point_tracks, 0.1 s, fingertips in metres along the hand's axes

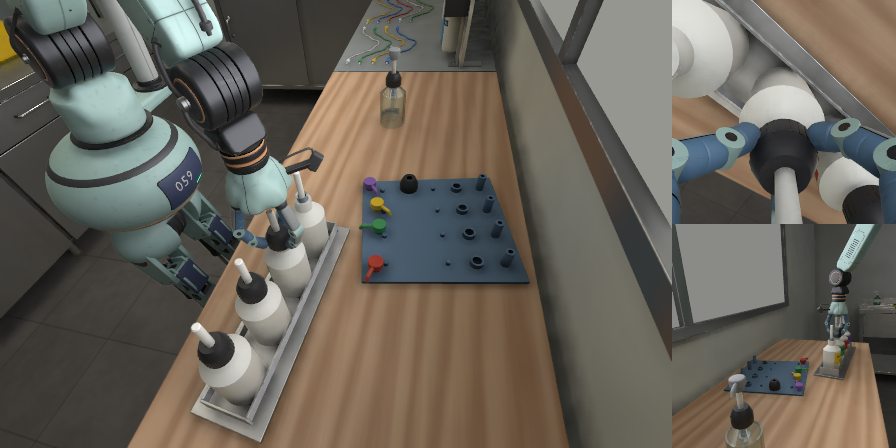R -95 18 544, 15 68 72, -14 73 -67, 36, tips 0 -26 146, 22 13 146, -24 13 146. Base. Camera 556, -10 -67 -73
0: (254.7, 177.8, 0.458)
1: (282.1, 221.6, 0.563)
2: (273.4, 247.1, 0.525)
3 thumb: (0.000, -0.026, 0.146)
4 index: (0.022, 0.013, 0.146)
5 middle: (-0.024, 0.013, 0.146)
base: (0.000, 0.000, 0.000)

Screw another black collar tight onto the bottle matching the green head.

0: (255.5, 177.5, 0.458)
1: (282.3, 224.7, 0.558)
2: (274.5, 243.3, 0.530)
3 thumb: (0.000, -0.014, 0.141)
4 index: (0.006, 0.003, 0.138)
5 middle: (-0.007, 0.003, 0.138)
